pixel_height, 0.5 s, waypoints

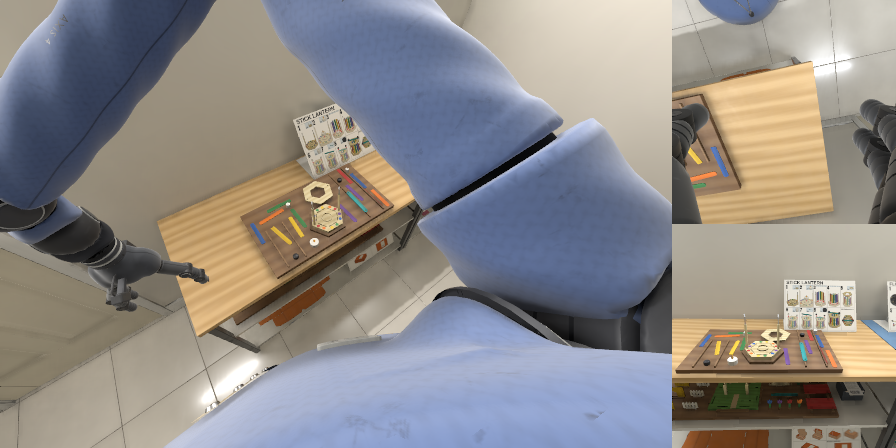R -415 565 198, 0 100 0, -94 0 -34, 141, tips 0 -83 177, 15 81 179, -15 81 179. Base. Head -20 55. Camera 883, 0 82 57, 100 0 0

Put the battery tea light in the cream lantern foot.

R196274296500511500468t500514499i500478499m500478499 B500500500 E501500
